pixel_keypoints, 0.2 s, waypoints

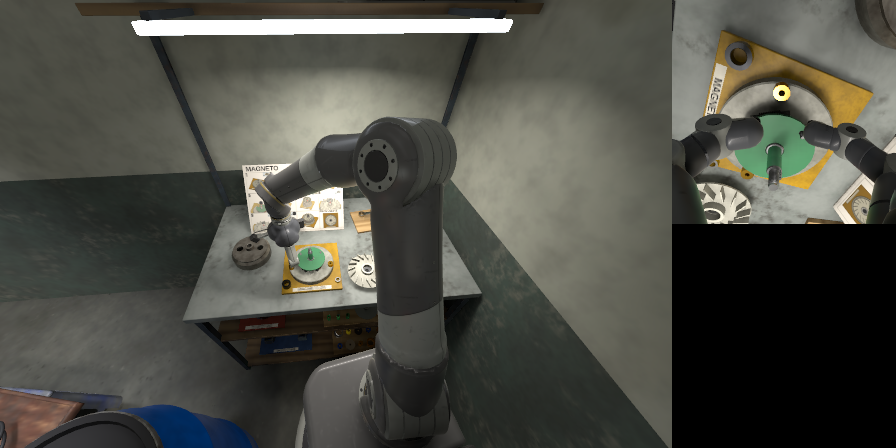R -164 108 795, -1 69 72, -41 -66 63, 32, tips 0 -29 157, 30 121 160, 0 26 160, -30 118 162. Camera 752, 0 -71 -70

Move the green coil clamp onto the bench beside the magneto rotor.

R457498488463544483460524495t500499500i500502498m500500500r500506495
